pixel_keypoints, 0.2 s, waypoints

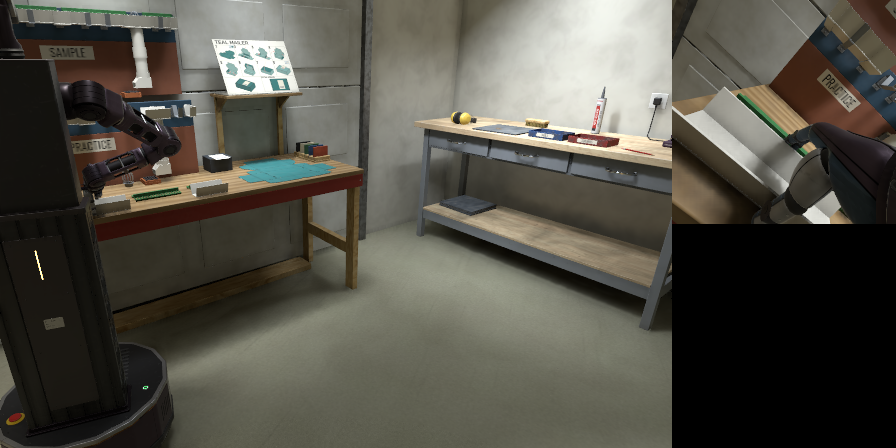R -925 -69 1643, -16 83 54, -58 -52 63, 81, tips 13 -8 104, 20 90 104, 6 85 105, -9 34 55, -18 33 50. Base. Camera 1301, 1 -93 -36

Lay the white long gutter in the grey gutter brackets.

R252430500259481503253463497t500518503i499491503m500492501r500500499l501500500 B500500500
